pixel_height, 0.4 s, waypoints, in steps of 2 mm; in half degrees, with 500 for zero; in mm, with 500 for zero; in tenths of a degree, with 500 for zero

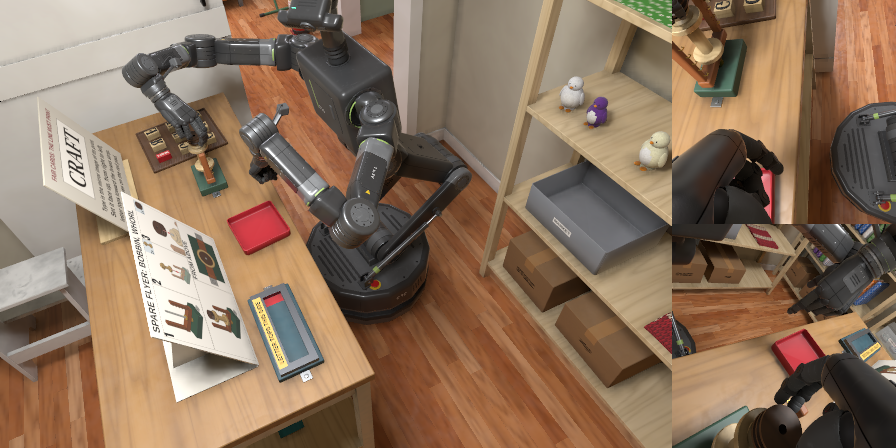R -482 860 1119, 1 100 0, 83 -1 -56, 51, tips 15 14 125, 23 79 126, 6 80 125, -10 40 66, -22 39 59. L -217 903 972, 45 89 0, 74 -38 -55, 52, tips 15 -1 125, 15 -92 126, 6 -44 74, -10 -41 66, -21 -39 59. Base. Camera 1852, -6 75 66, 100 8 0

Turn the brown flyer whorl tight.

R193136496500504500490t500505500i500494500m500495500r500500500l500500500 L283177474500500500501i500500500m500500500l500500500 B500500500
